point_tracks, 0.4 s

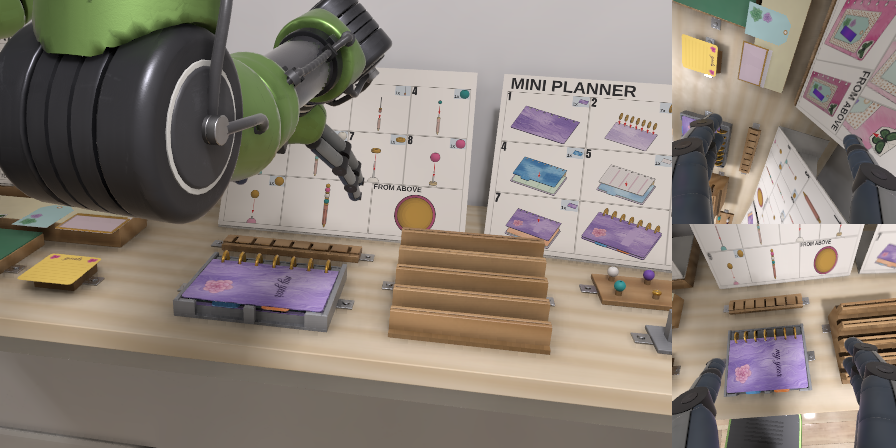R -47 -56 860, 7 57 82, 98 9 -15, 126, tips 0 -75 146, 12 73 147, -12 73 147. L -323 -232 1118, 6 94 33, -5 -32 94, 126, tips 0 75 145, 12 -74 147, -12 -74 147. Base. Camera 434, 3 -94 -35
0: (283.8, 110.1, 0.762)
1: (240.2, 173.6, 0.871)
2: (354.9, 182.5, 0.849)
3: (0.000, -0.075, 0.146)
4: (0.012, 0.073, 0.147)
5: (-0.012, 0.073, 0.147)
10: (123.9, 1.9, 1.079)
11: (144.8, 74.2, 1.187)
12: (124.9, 85.8, 1.049)
13: (0.000, 0.075, 0.145)
14: (0.012, -0.074, 0.147)
15: (-0.012, -0.074, 0.147)
base: (0.000, 0.000, 0.000)

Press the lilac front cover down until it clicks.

0: (284.4, 109.0, 0.760)
1: (240.5, 172.6, 0.870)
2: (355.4, 181.5, 0.848)
3: (0.000, -0.076, 0.145)
4: (0.012, 0.074, 0.147)
5: (-0.012, 0.074, 0.146)
10: (124.0, 2.1, 1.079)
11: (144.9, 74.4, 1.187)
12: (125.0, 86.0, 1.049)
